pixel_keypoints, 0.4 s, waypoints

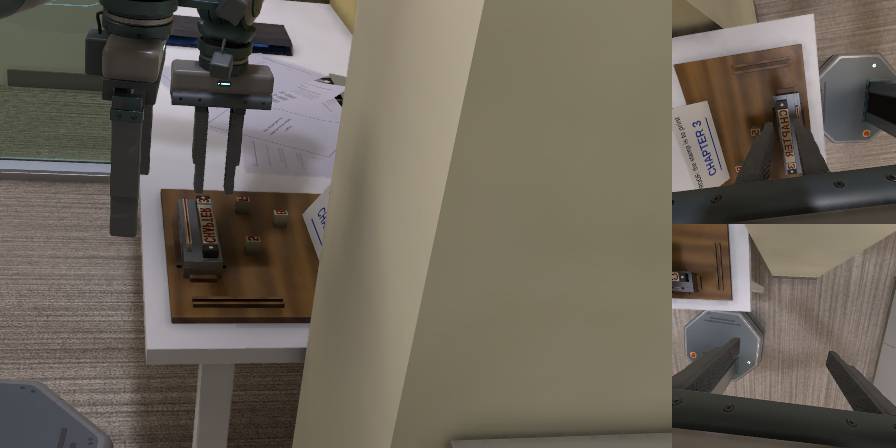R -205 -33 913, -14 88 46, 10 47 -88, 128. L -168 -57 1252, -13 88 45, -97 -2 -24, 29. Camera 686, 13 -88 -45

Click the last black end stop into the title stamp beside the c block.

R300279500 L383268505340389501413394510
